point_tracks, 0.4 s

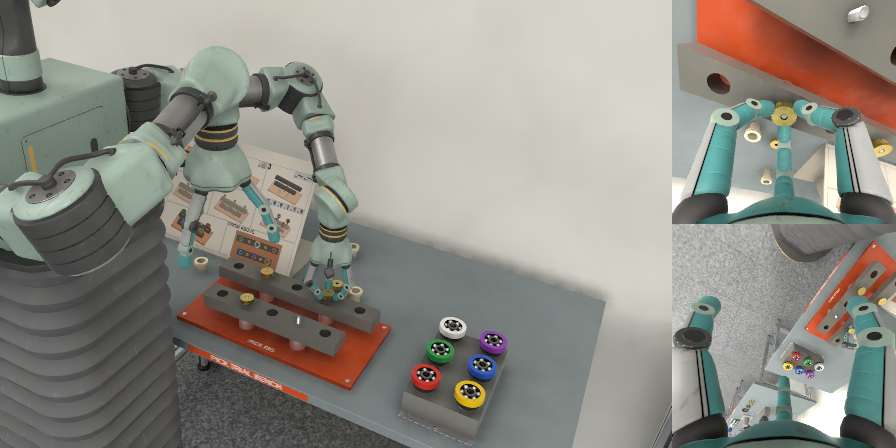R -176 14 972, -7 85 52, 45 -44 78, 142, tips 0 -82 147, 71 41 147, -71 41 147. L -17 152 1446, -7 85 52, -89 19 -42, 24, tips 0 21 146, 17 -11 146, -17 -9 146. Base. Camera 971, 6 -85 -52
0: (216.1, 160.1, 0.910)
1: (184.3, 258.0, 0.909)
2: (248.2, 209.5, 1.035)
3: (0.000, -0.082, 0.147)
4: (0.071, 0.041, 0.147)
5: (-0.071, 0.041, 0.147)
10: (330.9, 246.0, 1.384)
11: (318.5, 293.0, 1.437)
12: (336.1, 288.5, 1.455)
13: (0.000, 0.021, 0.146)
14: (0.017, -0.011, 0.146)
15: (-0.017, -0.009, 0.146)
base: (0.000, 0.000, 0.000)

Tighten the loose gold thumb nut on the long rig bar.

0: (216.1, 160.1, 0.910)
1: (184.2, 258.0, 0.909)
2: (248.1, 209.5, 1.035)
10: (330.9, 245.8, 1.384)
11: (317.1, 288.7, 1.449)
12: (337.8, 292.4, 1.443)
13: (0.000, 0.023, 0.146)
14: (0.019, -0.012, 0.146)
15: (-0.020, -0.010, 0.146)
